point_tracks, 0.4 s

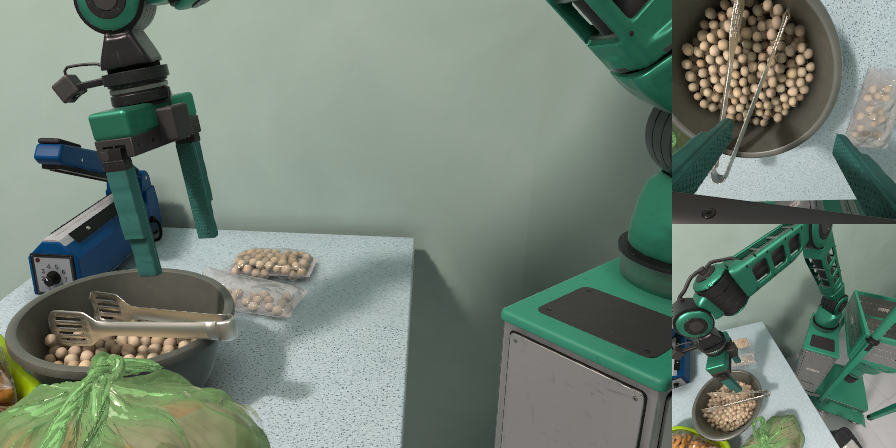R -181 24 764, 18 95 28, 34 -32 88, 110. Camera 439, -1 -94 -35
0: (152.4, 142.6, 0.731)
1: (145.0, 265.5, 0.706)
2: (207.3, 225.9, 0.821)

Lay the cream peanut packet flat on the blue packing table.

0: (201.8, 130.8, 0.817)
1: (194.5, 240.1, 0.795)
2: (239.6, 207.3, 0.912)
